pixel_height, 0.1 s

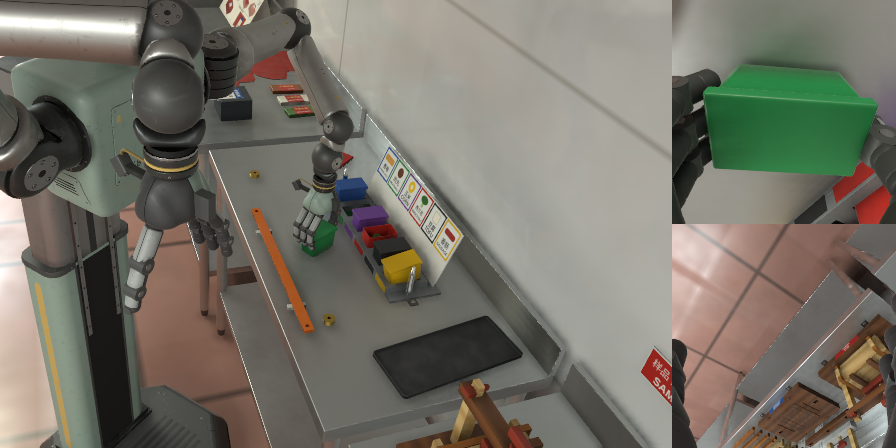R -141 552 647, 0 100 0, 50 0 87, 126, tips 0 -75 145, 23 74 147, 0 74 147, -23 74 147. L 69 1053 1419, 0 100 -1, 66 0 75, 86, tips 0 56 145, 23 -48 147, 0 -48 146, -23 -48 146. Base. Camera 1101, 6 58 81, 99 -11 0

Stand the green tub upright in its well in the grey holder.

R175267549i500500500m500500500r500500500 L317233048500500500481t500487500i500504500m500505500r500505500 B500500500
